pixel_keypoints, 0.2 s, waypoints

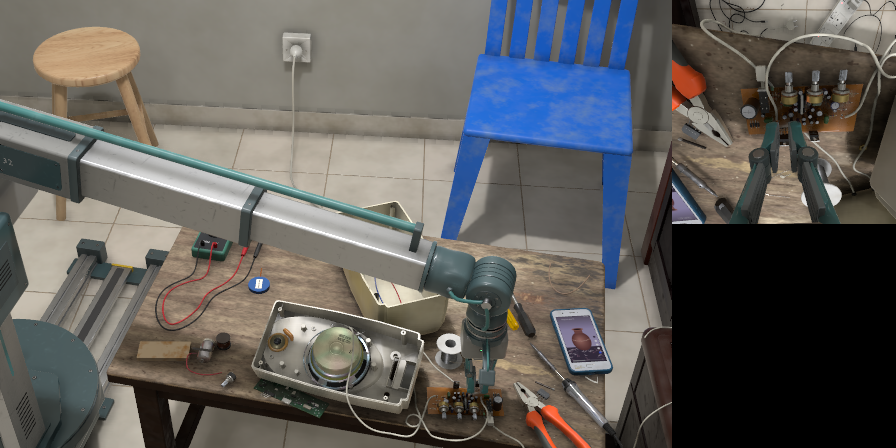R 240 269 1620, 0 76 65, -100 -2 3, 9. Base. Camera 1283, 0 -77 -64

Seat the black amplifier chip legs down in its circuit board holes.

R646664501645736501633736501 B500500500
